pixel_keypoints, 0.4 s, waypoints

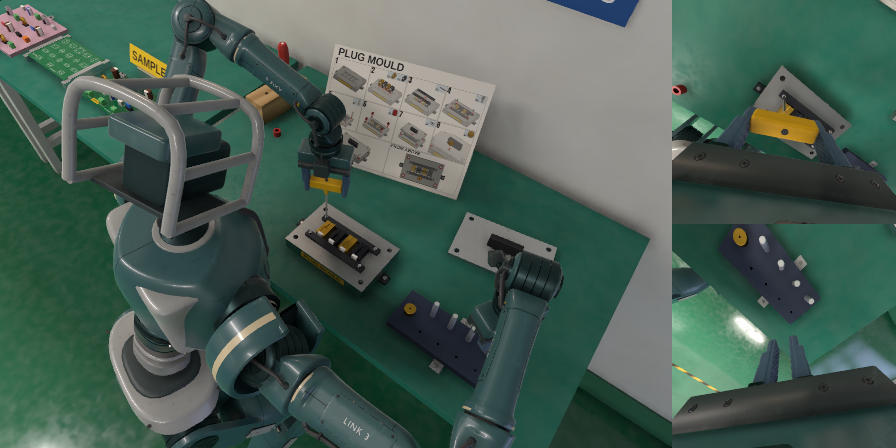R 268 203 816, -3 62 78, 93 -27 24, 16. L -22 -82 1063, -1 61 79, 97 20 -14, 76. Base. Camera 944, 2 -61 -79

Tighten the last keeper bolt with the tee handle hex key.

R674623500 L488385504497463486481427518 B500500500
